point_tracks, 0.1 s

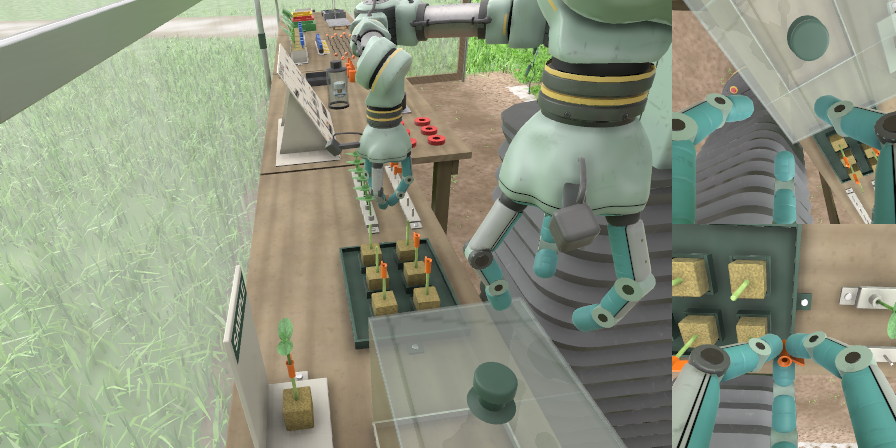R 92 -46 824, 7 84 53, 39 -51 76, 5, tips 0 -10 146, 9 5 146, -10 5 146. L 170 53 360, 7 84 54, -99 11 -4, 54, tips 0 35 147, 30 -18 147, -31 -17 147. Base. Camera 539, -7 -84 -54
0: (383.4, 137.8, 0.760)
1: (381.9, 201.5, 0.814)
2: (386.0, 195.2, 0.833)
3: (0.000, -0.010, 0.146)
4: (0.009, 0.005, 0.146)
5: (-0.010, 0.005, 0.146)
10: (575.8, 152.1, 0.295)
11: (498.7, 293.1, 0.358)
12: (586.7, 282.9, 0.361)
13: (0.000, 0.035, 0.147)
14: (0.030, -0.018, 0.147)
15: (-0.031, -0.017, 0.147)
base: (0.000, 0.000, 0.000)

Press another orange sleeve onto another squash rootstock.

0: (378.9, 143.4, 0.713)
1: (379.2, 210.0, 0.769)
2: (380.7, 204.3, 0.785)
3: (0.000, -0.006, 0.144)
4: (0.003, 0.002, 0.143)
5: (-0.004, 0.003, 0.143)
10: (575.7, 152.5, 0.295)
11: (498.5, 293.5, 0.358)
12: (587.0, 283.3, 0.361)
